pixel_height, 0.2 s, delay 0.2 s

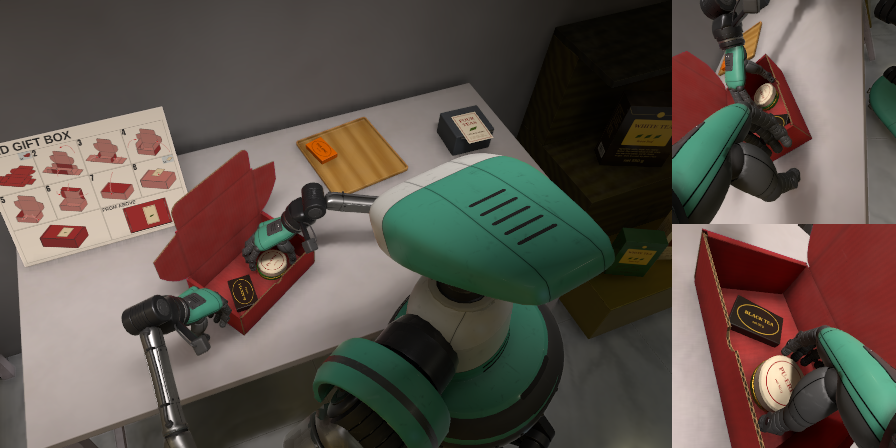R -138 1138 780, 0 100 0, -99 0 -13, 79, tips 15 -1 125, 21 94 126, 4 94 125, -12 95 122, -27 93 108. L -237 1051 556, 0 100 1, -57 0 -82, 28, tips 15 -25 124, 21 -68 125, 4 -69 126, -13 -69 122, -27 -70 109. Base. Camera 1174, 1 78 62, 100 -1 0

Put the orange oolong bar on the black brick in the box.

R273240112500504500509t500495500i500506500m500506500r500505500l499506497 L212328123500500500501t500500500i500500500m500500500r500500500l500500500 B500500500
